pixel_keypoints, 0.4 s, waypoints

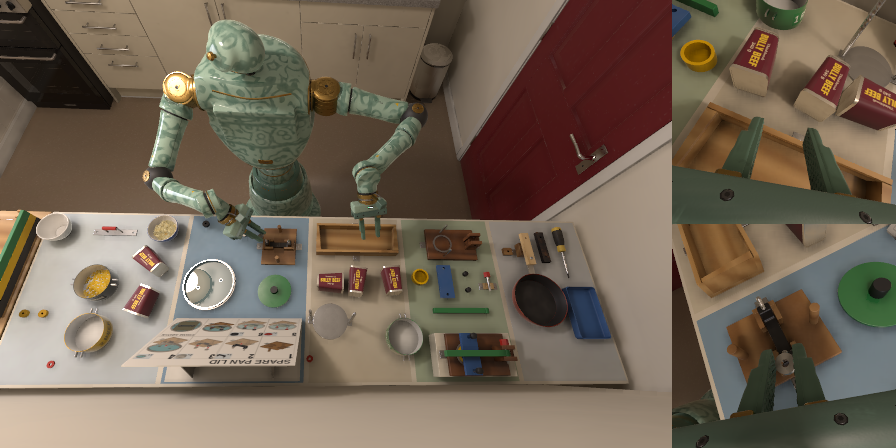R -264 40 1113, 60 49 63, -27 87 -42, 18. L 118 36 1096, 10 92 38, -98 17 -14, 40. Base. Camera 1139, 5 -42 -91

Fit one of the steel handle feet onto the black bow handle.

R399492504428512502425523506 L531465500 B500500500
